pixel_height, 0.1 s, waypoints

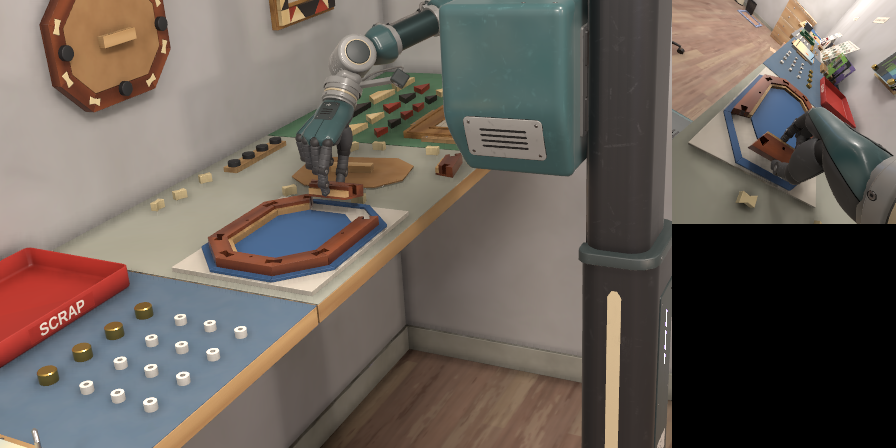R -55 520 1458, -6 99 -10, -49 -12 -86, 19, tips 15 24 124, 15 69 125, 6 45 63, -10 42 56, -22 42 51. Base. Camera 577, -4 38 93, 100 9 0

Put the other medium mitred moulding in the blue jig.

R332183057500500500484t501514497i501486497m500499500r500500500l500500500 B500500500
